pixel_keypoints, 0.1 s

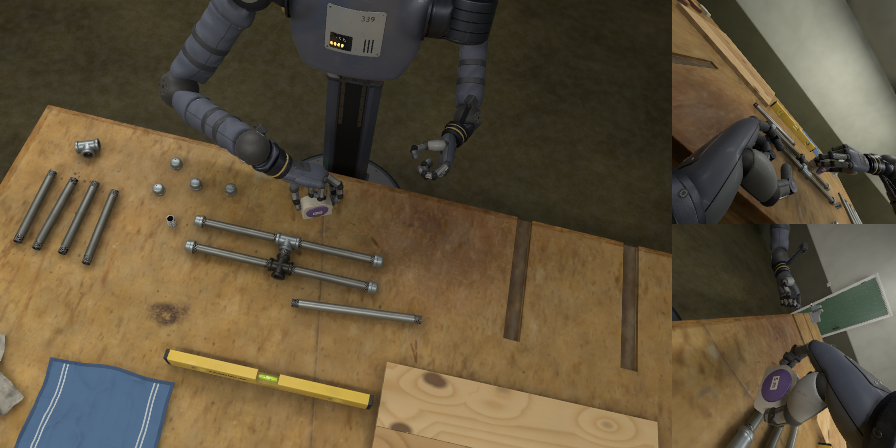R -46 -54 1380, 16 72 68, 97 -24 3, 70, tips 15 4 125, 23 85 126, 6 93 125, -10 42 56, -22 42 51. L 189 -147 1439, -95 24 -18, -29 -86 42, 11, tips 17 -29 106, 18 -65 107, 6 -44 74, -10 -40 66, -21 -39 60. Camera 1324, 5 -45 -89

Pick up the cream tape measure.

R489387512483453511513440511t500523499i499489500m500487499r500500500l500500500 L608402503560408505566427503t500501501i500500500m500500501r500501500l499500500
